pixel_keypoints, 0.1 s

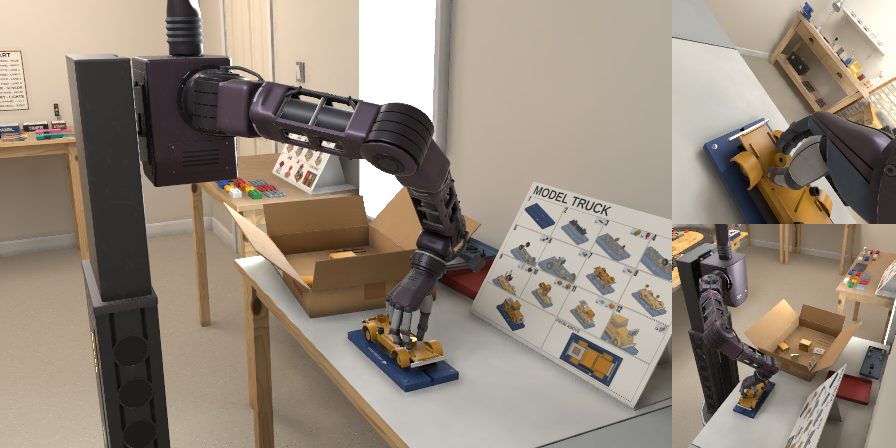R 133 198 1170, 1 96 28, -71 21 -67, 25, tips 13 21 105, 20 58 105, 6 59 106, -8 34 55, -18 32 50. Base. Camera 575, -1 -96 -28

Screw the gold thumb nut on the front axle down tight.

R576573500581665497569674503t500505500i500495500m500494500r500500500l500500500
